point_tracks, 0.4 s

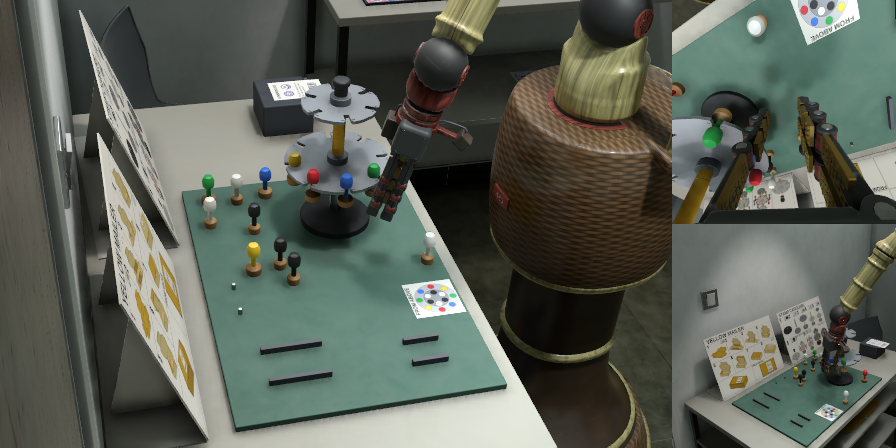R 81 -41 1719, -29 73 61, -17 59 -79, 34. Base. Camera 1146, 4 -80 -60
0: (406.3, 143.5, 1.645)
1: (384.9, 189.9, 1.740)
2: (380.7, 208.0, 1.698)
base: (0.000, 0.000, 0.000)

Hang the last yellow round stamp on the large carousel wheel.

0: (347.7, 155.8, 1.642)
1: (325.3, 204.3, 1.730)
2: (327.0, 223.1, 1.687)
